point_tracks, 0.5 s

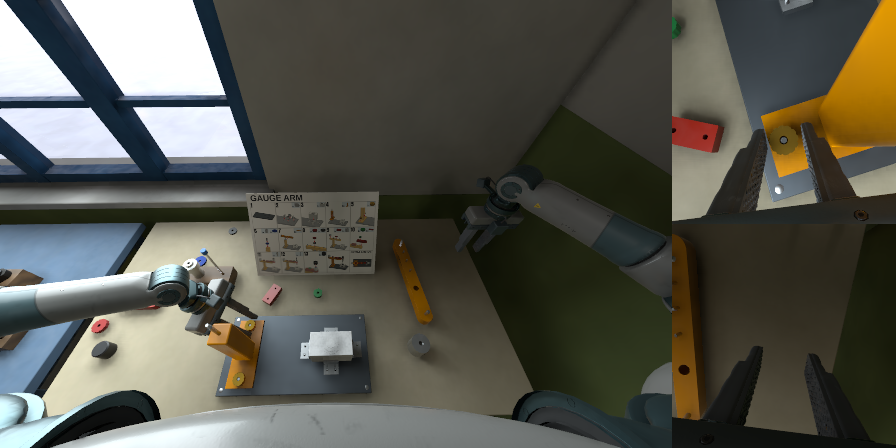R 420 74 713, 0 64 77, 100 -2 1, 46. L -256 296 660, 42 63 66, -15 76 -63, 38. Base. Head 0 50. Camera 735, 0 -64 -77
0: (486.6, 221.7, 0.621)
1: (456.9, 246.3, 0.712)
2: (477.4, 245.9, 0.713)
10: (217.1, 308.2, 0.581)
11: (244.2, 334.2, 0.641)
12: (251.9, 313.8, 0.678)
base: (0.000, 0.000, 0.000)
head: (0.001, 0.871)

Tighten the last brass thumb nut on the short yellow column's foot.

0: (486.7, 221.8, 0.620)
1: (457.0, 246.4, 0.712)
2: (477.5, 246.0, 0.713)
10: (225.6, 298.3, 0.599)
11: (241.2, 330.3, 0.649)
12: (255.2, 318.0, 0.671)
head: (0.000, 0.871)
